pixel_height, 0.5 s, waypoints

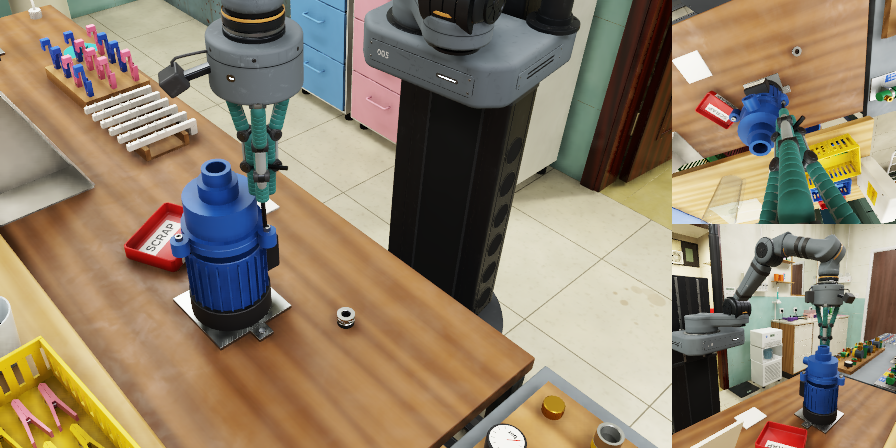R -83 507 674, -1 100 -1, 91 1 -41, 3. Base. Camera 732, 1 64 77, 100 -1 0

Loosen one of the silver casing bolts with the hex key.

R262190220502366500497 B500500500
